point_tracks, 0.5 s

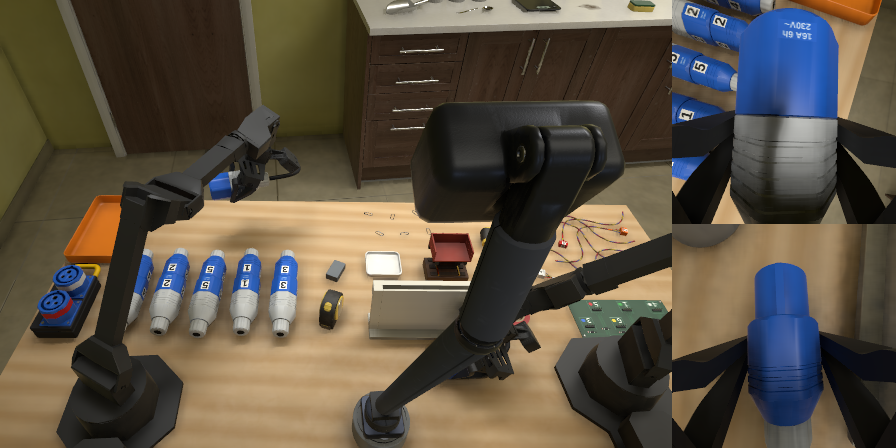R 230 275 887, -49 69 53, -17 -68 72, 52. L -239 -76 1057, -46 71 54, -26 -68 68, 53. Camera 836, 2 -72 -70
0: (493.6, 328.7, 0.823)
1: (458.8, 380.0, 0.862)
2: (445.9, 347.3, 0.913)
10: (251.2, 149.6, 0.992)
11: (231.3, 180.9, 1.082)
12: (234.5, 200.6, 1.032)

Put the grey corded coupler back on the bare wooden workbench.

0: (493.6, 328.7, 0.823)
1: (457.9, 377.6, 0.865)
2: (446.8, 349.5, 0.909)
10: (241.8, 164.2, 1.051)
11: (229.2, 188.8, 1.152)
12: (222.5, 205.3, 1.108)
